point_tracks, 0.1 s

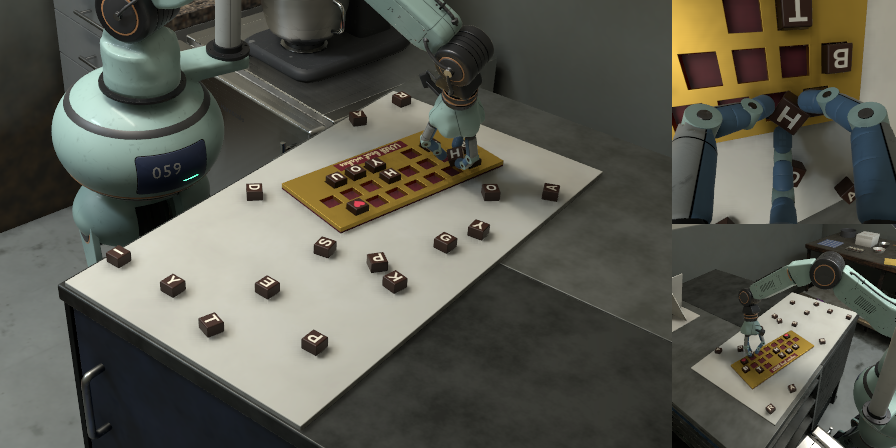R 209 -127 1938, 2 56 83, 100 -7 3, 26, tips 0 -18 145, 21 10 146, -19 10 146. Base. Camera 1962, 3 -83 -56
0: (456.8, 108.1, 1.839)
1: (439.0, 152.7, 1.938)
2: (464.5, 150.9, 1.939)
3: (0.000, -0.018, 0.145)
4: (0.021, 0.010, 0.146)
5: (-0.019, 0.010, 0.146)
base: (0.000, 0.000, 0.000)

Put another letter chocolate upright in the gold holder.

0: (460.8, 101.7, 1.845)
1: (443.7, 151.5, 1.934)
2: (460.4, 149.8, 1.939)
4: (0.016, 0.009, 0.145)
5: (-0.014, 0.009, 0.144)
